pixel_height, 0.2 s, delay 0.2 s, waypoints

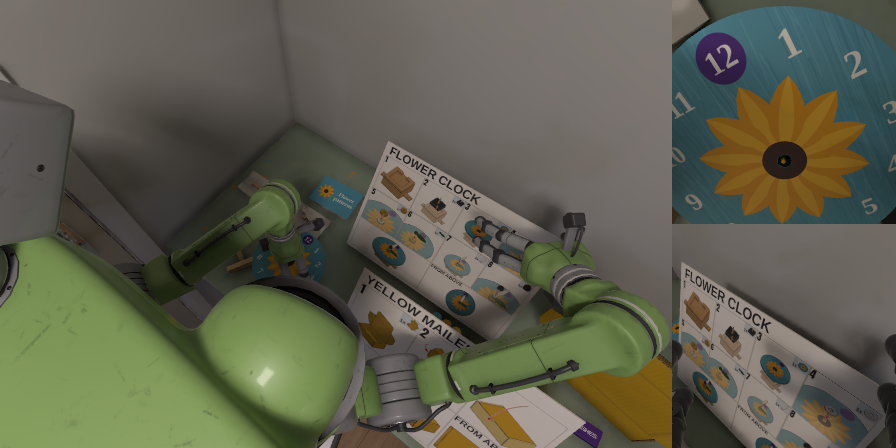R 299 631 329, -3 57 82, 100 0 4, 126, tips 18 -74 147, 18 74 147, -18 74 147, -18 -74 147. L -129 909 398, -1 100 -1, 38 0 -93, 126, tips 19 88 138, 18 -88 137, -18 -88 138, -18 89 137. Base. Camera 991, -2 88 48, 100 2 0

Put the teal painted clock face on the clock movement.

R524229360i500500500m500500500 L288261080500500500500t500486507i500526510m500526510r501471511 B500500500
